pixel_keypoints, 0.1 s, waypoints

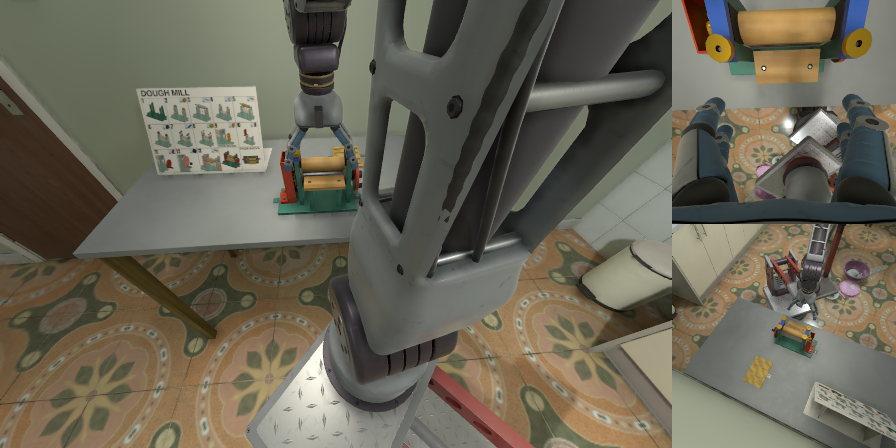R -34 -147 515, -1 63 78, 100 -5 5, 126, tips 19 -74 147, 18 74 147, -18 74 147, -18 -74 147. Base. Head -51 47. Camera 480, 0 -68 -73

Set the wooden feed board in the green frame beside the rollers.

R479269396448369414516366415t500501500i500499500m500499500r500500500 B500500500 E501500
